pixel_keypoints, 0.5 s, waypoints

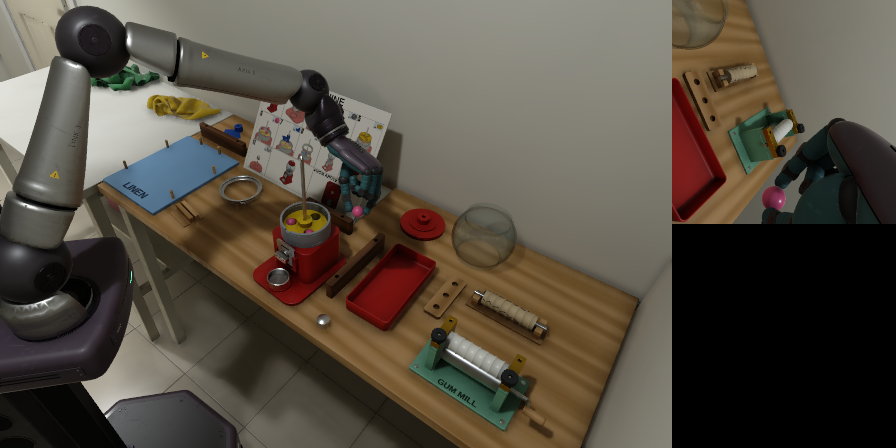R 45 -34 897, -8 95 30, 95 16 -25, 10, tips 15 28 125, 15 62 126, 6 44 73, -10 41 65, -22 39 58. Base. Camera 823, 0 -74 -67

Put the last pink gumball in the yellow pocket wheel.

R528381500516471499528475501t500502500i500498499m500500500r500500500l500500500 B470628500
